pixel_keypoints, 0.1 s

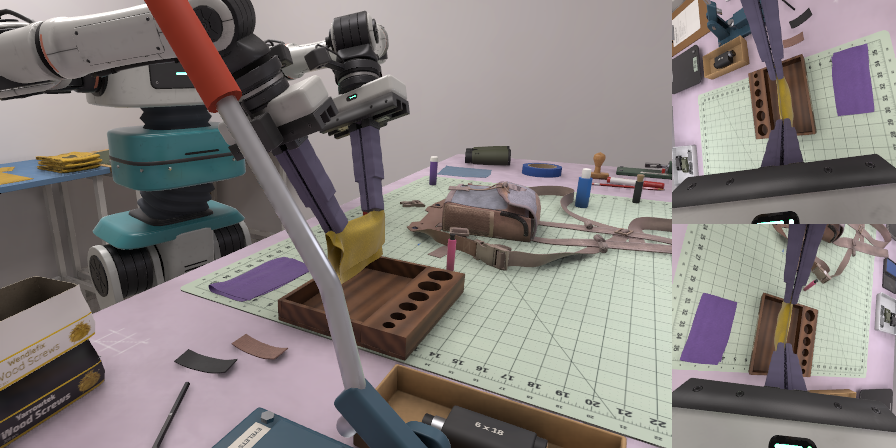R -3 -3 596, 45 80 39, 80 -18 -57, 2. L 51 -30 680, 9 98 -18, -80 18 58, 2. Base. Camera 291, 0 -96 -30

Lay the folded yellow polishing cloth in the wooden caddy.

R467389460511522457529514451 L542364466549490461564483456
